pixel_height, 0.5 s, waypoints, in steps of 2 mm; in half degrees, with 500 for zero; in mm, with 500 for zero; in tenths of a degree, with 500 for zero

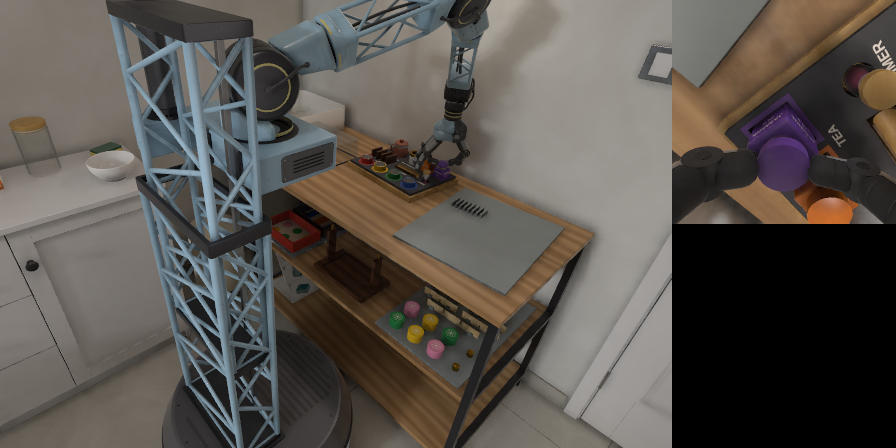R 428 640 1394, 1 100 2, -100 1 6, 33, tips 0 -30 158, 30 95 176, 0 26 160, -30 94 176. Base. Camera 1499, 3 55 83, 100 -5 0

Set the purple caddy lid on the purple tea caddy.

R442166424500500500485t500505499i500501500m500493497r500500500 B500500500
